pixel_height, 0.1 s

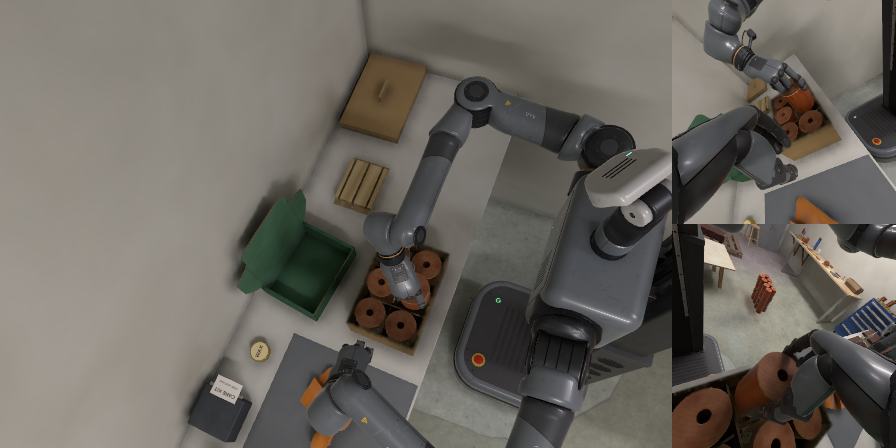R 0 1273 338, 5 100 7, 26 5 -96, 49, tips 17 4 124, 28 95 126, 6 45 63, -14 42 57. L -119 1224 142, 0 100 1, -24 1 -97, 26, tips 16 -25 124, 25 -68 125, 6 -68 125, -13 -40 67. Base. Camera 1468, -13 92 37, 99 14 0

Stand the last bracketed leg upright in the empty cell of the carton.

R412288188500500500485t503520499i499482501m500500500r500500500 L361367243t500500500i500500500m500500500r500500500 B500500500
